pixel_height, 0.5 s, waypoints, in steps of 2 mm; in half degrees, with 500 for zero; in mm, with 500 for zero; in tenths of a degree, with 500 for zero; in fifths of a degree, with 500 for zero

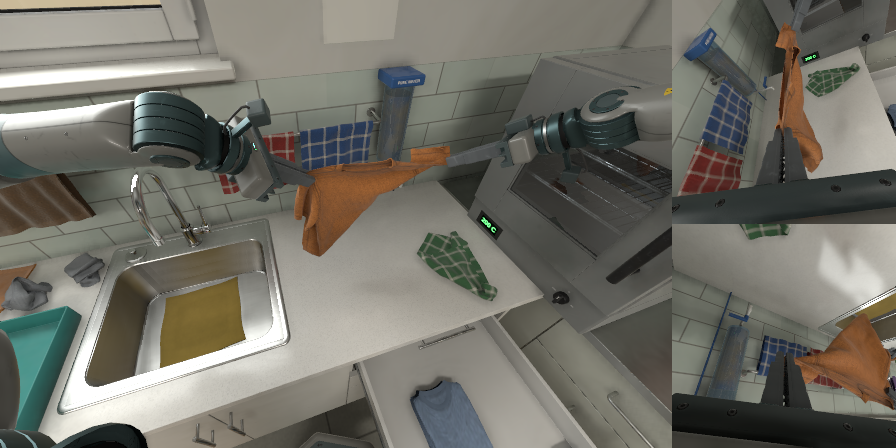R 276 327 535, -57 61 55, -71 -4 -70, 3. L -61 310 440, 53 65 55, 43 36 -83, 3. Base. Head 8 45. Camera 1629, 0 71 71, 100 0 0

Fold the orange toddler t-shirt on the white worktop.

R459158651493508506502 L305177660500500500502 B500500500
